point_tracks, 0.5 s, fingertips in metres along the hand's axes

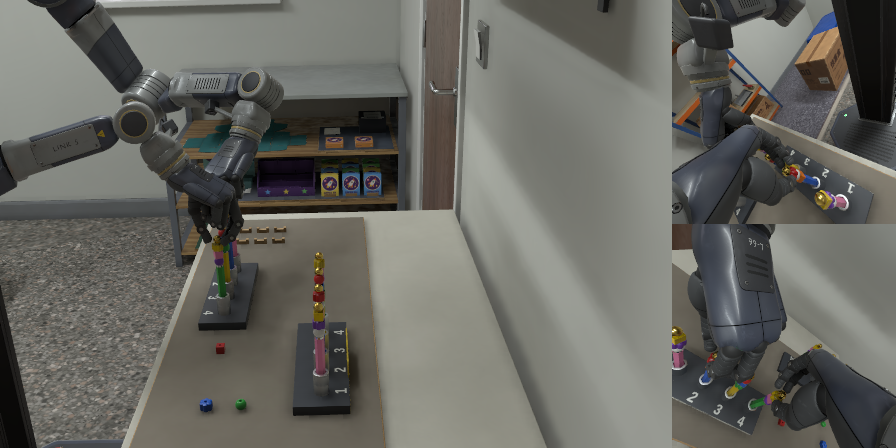R -208 21 1301, 2 92 39, 100 0 -5, 15, tips 15 32 124, 24 61 125, 6 63 125, -10 41 57, -22 41 52. L -208 -24 1403, 2 92 40, 53 -35 78, 15, tips 15 -32 124, 24 -60 125, 6 -64 126, -10 -42 57, -22 -41 51. Base. Camera 1462, -3 -92 -39
0: (209.6, 169.3, 1.254)
1: (205.2, 234.8, 1.301)
2: (225.3, 234.9, 1.300)
3 thumb: (0.015, 0.032, 0.124)
4 index: (0.024, 0.061, 0.125)
5 middle: (0.006, 0.063, 0.125)
6 ring: (-0.010, 0.041, 0.057)
7 little: (-0.022, 0.041, 0.052)
10: (218.5, 148.7, 1.355)
11: (229.9, 206.9, 1.416)
12: (218.0, 213.1, 1.389)
13 thumb: (0.015, -0.032, 0.124)
14 index: (0.024, -0.060, 0.125)
15 middle: (0.006, -0.064, 0.126)
16 ring: (-0.010, -0.042, 0.057)
17 little: (-0.022, -0.041, 0.051)
base: (0.000, 0.000, 0.000)

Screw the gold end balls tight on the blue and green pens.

0: (209.5, 168.6, 1.253)
1: (207.3, 237.8, 1.287)
2: (224.1, 230.7, 1.313)
3 thumb: (0.015, 0.030, 0.124)
4 index: (0.024, 0.063, 0.125)
5 middle: (0.006, 0.063, 0.126)
6 ring: (-0.010, 0.040, 0.064)
7 little: (-0.021, 0.039, 0.058)
10: (218.8, 148.5, 1.355)
11: (222.1, 206.5, 1.419)
12: (226.5, 213.5, 1.386)
13 thumb: (0.016, -0.032, 0.124)
14 index: (0.024, -0.062, 0.125)
16 ring: (-0.010, -0.040, 0.064)
17 little: (-0.021, -0.040, 0.058)
